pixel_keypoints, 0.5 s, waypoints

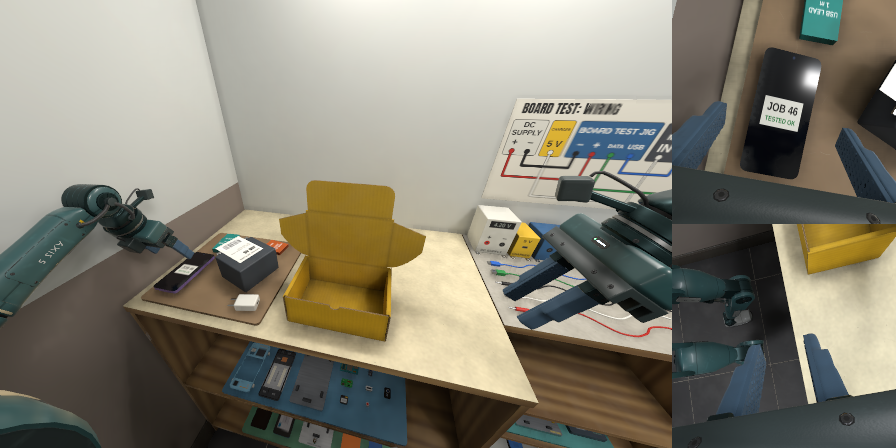R 248 106 296, -49 69 53, 22 -49 84, 35. L -439 72 595, 10 55 83, 98 11 -18, 97. Base. Camera 470, 0 -86 -51

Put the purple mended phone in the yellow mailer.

R791532501 L319537598367569584333561581 B500500500
